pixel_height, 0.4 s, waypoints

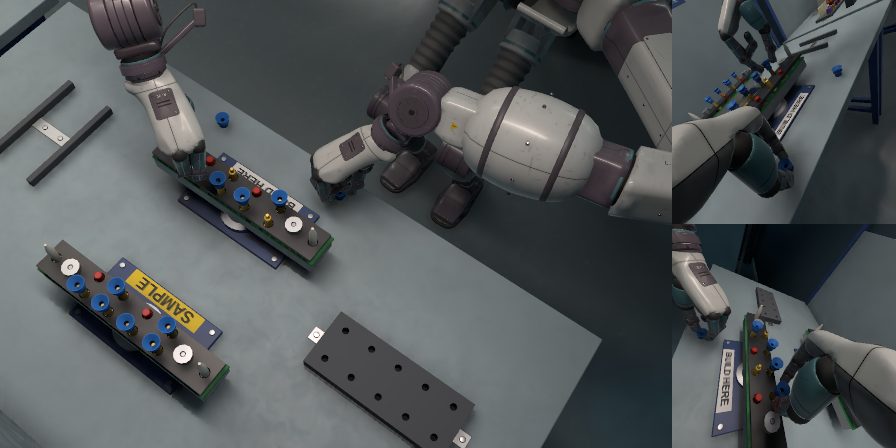R -214 933 579, 0 100 0, 36 0 -93, 11, tips 21 35 153, 24 78 155, 9 55 79. L 25 1033 587, 0 100 -2, 94 0 33, 6, tips 21 -38 153, 24 -76 155, 9 -54 83. Base. Camera 1058, 2 89 45, 100 -2 0

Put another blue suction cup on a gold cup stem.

R191162125500500500508t500496500i499507500m500500507 L339190025500500500494t502491498i501508498m500499496 B500500500
